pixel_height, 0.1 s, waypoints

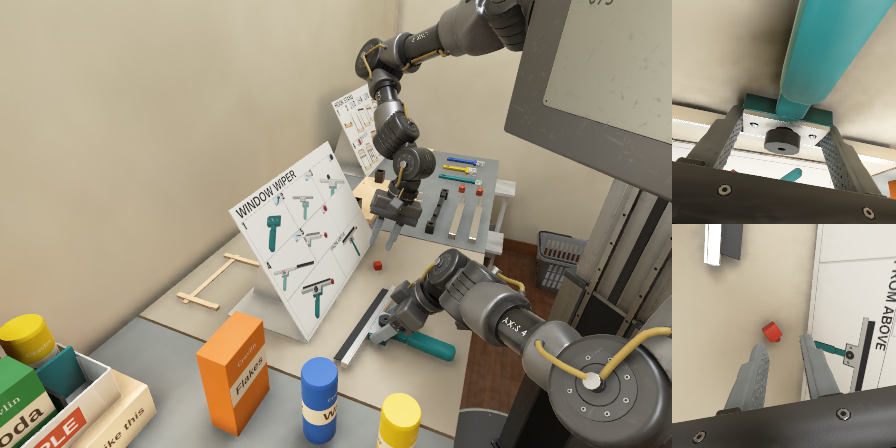R 120 515 788, -28 96 -5, -96 -27 10, 30. L 112 576 575, -49 82 27, -48 0 -87, 71. Base. Camera 594, 1 51 86, 100 -2 0

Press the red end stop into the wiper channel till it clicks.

R380243073506480500500 L384324019501500500491 B500500500
